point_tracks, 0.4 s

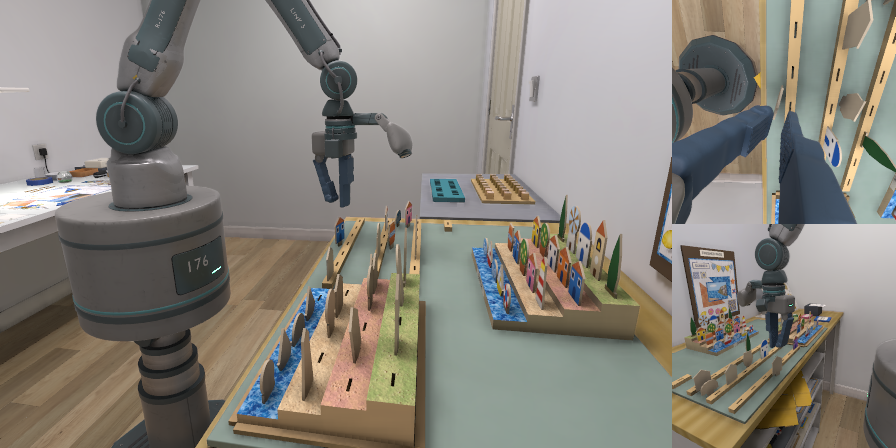R 14 -51 917, 3 96 29, 90 10 -42, 14. Base. Camera 335, -3 -96 -29
0: (339.8, 144.2, 0.882)
1: (334.2, 199.0, 0.924)
2: (348.4, 200.2, 0.909)
base: (0.000, 0.000, 0.000)

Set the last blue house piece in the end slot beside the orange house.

0: (339.5, 151.6, 0.894)
1: (333.7, 205.1, 0.937)
2: (347.6, 206.6, 0.922)
